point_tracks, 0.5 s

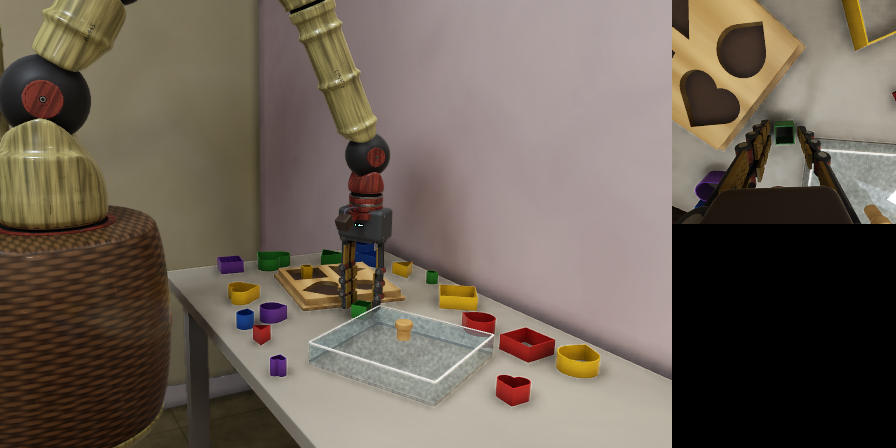R 51 143 1219, -2 97 22, 88 13 -46, 43. Base. Camera 446, 2 -97 -22
0: (363.7, 237.0, 1.192)
1: (347.1, 294.4, 1.234)
2: (376.6, 300.4, 1.204)
base: (0.000, 0.000, 0.000)

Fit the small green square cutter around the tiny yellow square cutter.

0: (363.1, 238.5, 1.192)
1: (349.8, 296.5, 1.230)
2: (372.7, 301.1, 1.208)
